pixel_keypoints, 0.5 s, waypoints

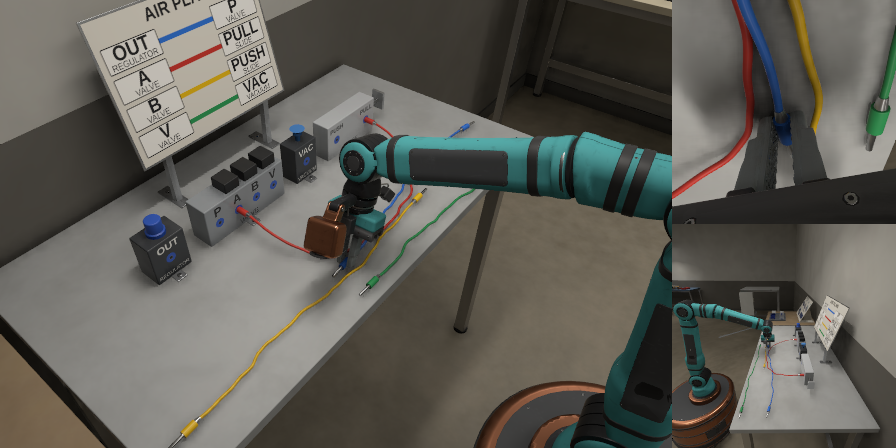R 22 71 1115, -17 87 47, 82 38 -42, 13. Camera 1697, -1 -72 -69

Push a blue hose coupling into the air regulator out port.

R509447448491521455498529456
